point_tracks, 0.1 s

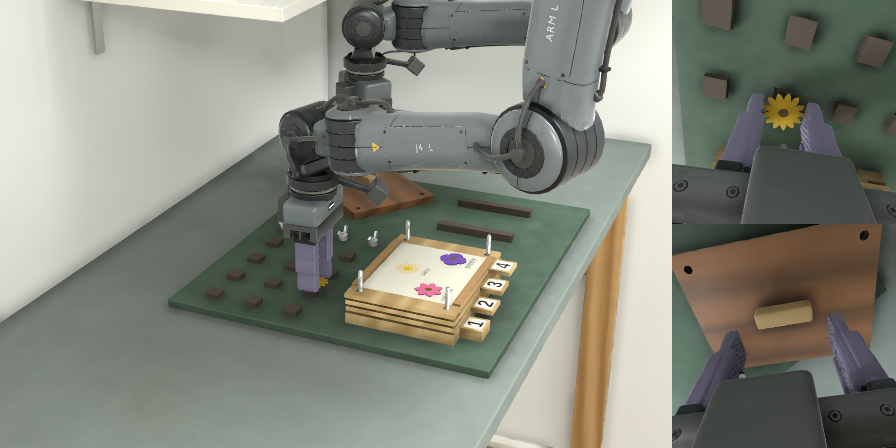R 47 -128 1853, 0 91 41, -48 -36 80, 74. L -29 70 1536, 1 91 42, 37 -39 84, 35. Base. Camera 737, -1 -91 -41
0: (363.7, 76.0, 1.804)
1: (377.6, 154.8, 1.816)
2: (349.2, 137.4, 1.891)
10: (312.4, 193.4, 1.486)
11: (321.4, 265.3, 1.559)
12: (305.8, 282.5, 1.513)
base: (0.000, 0.000, 0.000)

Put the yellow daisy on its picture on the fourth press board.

0: (364.1, 75.9, 1.804)
1: (378.0, 154.7, 1.816)
2: (349.6, 137.4, 1.891)
10: (331.8, 174.4, 1.472)
11: (340.2, 248.3, 1.544)
12: (324.6, 264.3, 1.499)
